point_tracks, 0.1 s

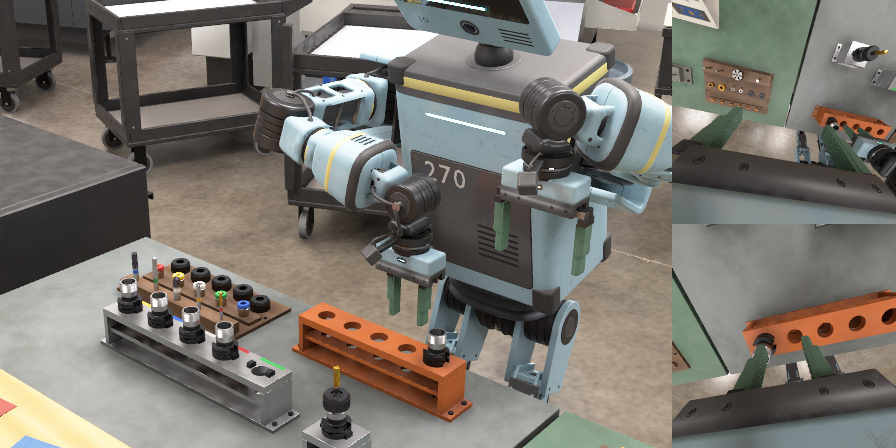R 122 149 1779, 0 91 41, -76 -27 59, 48. L 281 40 1458, 0 92 40, -76 -26 59, 110. Base. Camera 1021, 0 -92 -40
0: (409.8, 247.1, 1.730)
1: (423.7, 317.8, 1.759)
2: (391.5, 305.1, 1.799)
10: (545.4, 170.8, 1.410)
11: (498.1, 239.2, 1.496)
12: (580.4, 265.5, 1.419)
base: (0.000, 0.000, 0.000)

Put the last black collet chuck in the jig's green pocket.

0: (432.8, 249.6, 1.724)
1: (446.6, 320.4, 1.752)
2: (413.7, 307.8, 1.792)
10: (545.3, 171.4, 1.410)
11: (498.0, 239.7, 1.496)
12: (580.2, 266.0, 1.419)
